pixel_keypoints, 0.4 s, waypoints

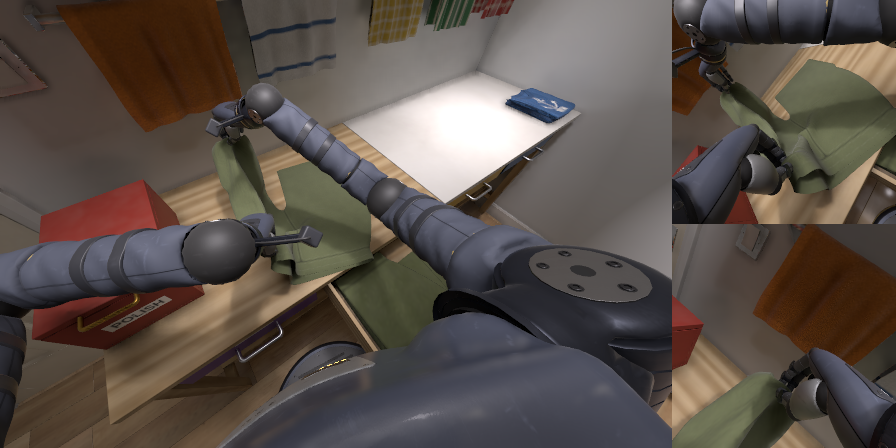R -283 -221 599, -33 38 87, -70 -71 5, 0, tips 16 47 121, 19 62 126, 3 58 125, -13 53 122, -27 55 109. L -134 57 473, 0 58 82, 17 80 -57, 0, tips 18 -48 121, 16 -61 126, 4 -56 125, -12 -51 122, -27 -53 109. Base. Head -25 55. Camera 724, 0 -57 -82

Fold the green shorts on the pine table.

R409304509412367505407360506t503523487i500478491m501490495r500500500l500500500 L435478505448537503448525504t502475486i504522491m501510495r500500500l500500500 B500500500 E503499
